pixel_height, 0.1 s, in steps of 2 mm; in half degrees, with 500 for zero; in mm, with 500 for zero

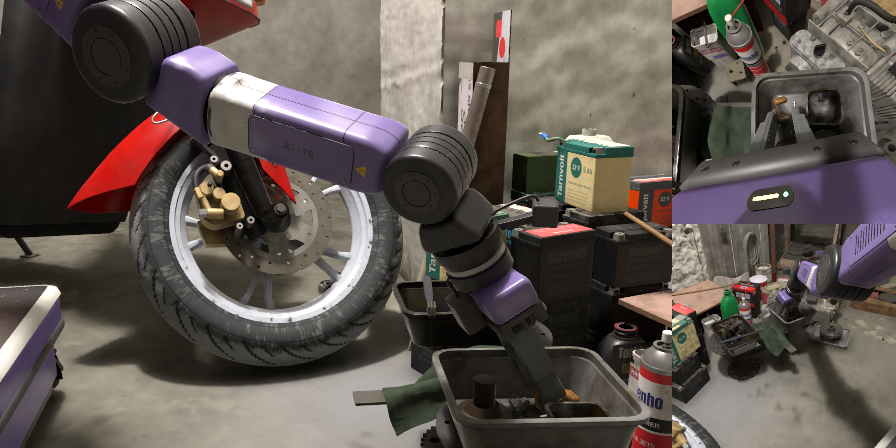R 214 335 670, 48 87 10, 20 0 -98, 27. Camera 543, 0 23 97, 100 1 0

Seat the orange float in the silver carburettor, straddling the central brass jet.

R544386101500500500500
